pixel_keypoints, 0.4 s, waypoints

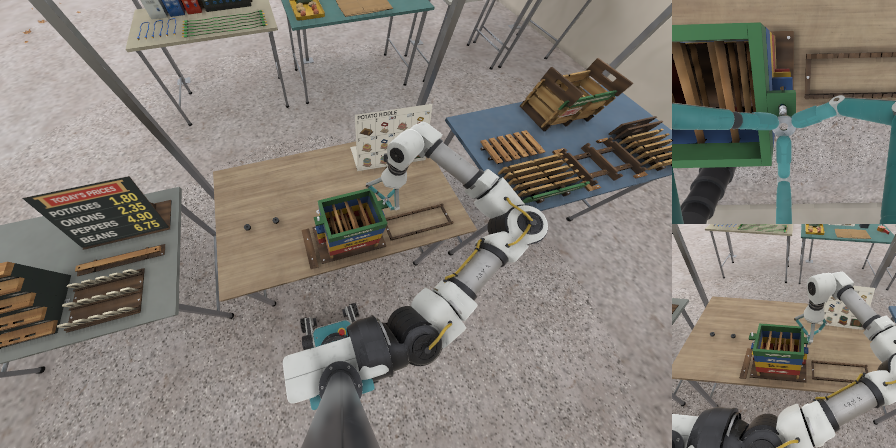R 197 -87 898, 1 44 90, 96 24 -12, 16, tips 0 -12 166, 13 8 167, -14 8 167. Base. Camera 1053, 0 -44 -90

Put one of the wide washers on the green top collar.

R553442518544467515549469517t500512493i482491489m519491489 B500500500
